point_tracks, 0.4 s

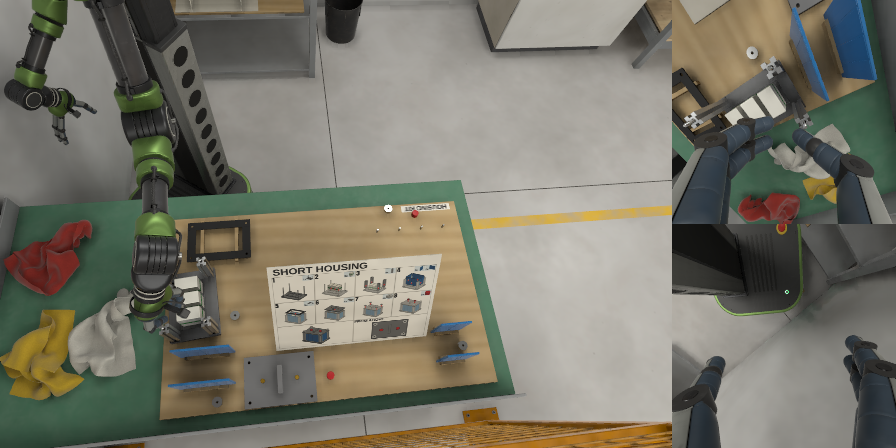R -903 -347 1505, -7 41 91, -49 78 -39, 126, tips 0 -75 146, 12 74 147, -12 74 147. L -393 206 1005, -7 40 92, -43 82 -38, 20, tips 0 18 144, 12 -19 146, -12 -19 146. Base. Camera 2075, 7 -41 -91
0: (59.2, 100.9, 1.396)
1: (91.8, 109.7, 1.533)
2: (61.5, 138.6, 1.476)
3: (0.000, -0.075, 0.146)
4: (0.012, 0.074, 0.147)
5: (-0.012, 0.074, 0.147)
10: (150.2, 299.0, 0.895)
11: (162.0, 318.7, 0.997)
12: (171.9, 303.4, 1.012)
13: (0.000, 0.018, 0.144)
14: (0.012, -0.019, 0.146)
15: (-0.012, -0.019, 0.146)
base: (0.000, 0.000, 0.000)

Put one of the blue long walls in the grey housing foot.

0: (59.2, 101.0, 1.396)
1: (91.7, 109.7, 1.533)
2: (61.5, 138.6, 1.477)
10: (190.4, 325.6, 0.893)
11: (201.5, 344.9, 0.993)
12: (203.8, 326.0, 1.011)
13: (0.000, 0.021, 0.145)
14: (0.012, -0.020, 0.147)
15: (-0.012, -0.019, 0.147)
